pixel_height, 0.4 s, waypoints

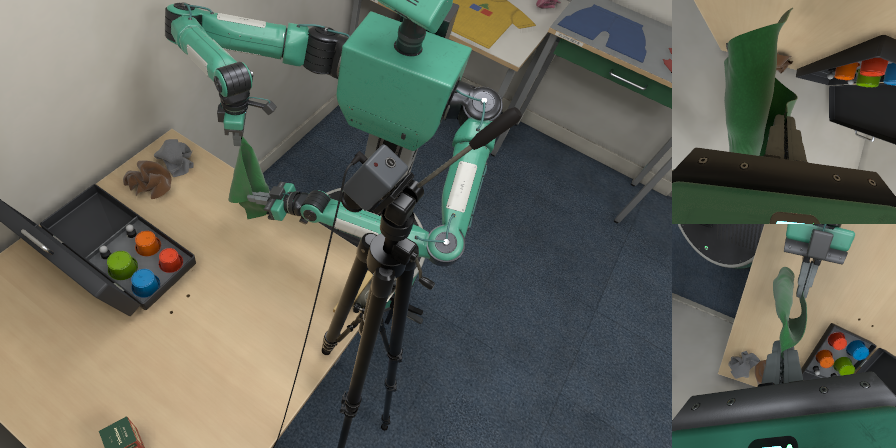R -159 1039 1003, 0 100 1, 0 1 -100, 2. L -119 1222 954, -89 31 34, -35 1 -94, 2. Base. Camera 1418, 9 81 58, 99 -11 0

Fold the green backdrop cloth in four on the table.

R240143367498506496498 L259199193495503489498 B500500500
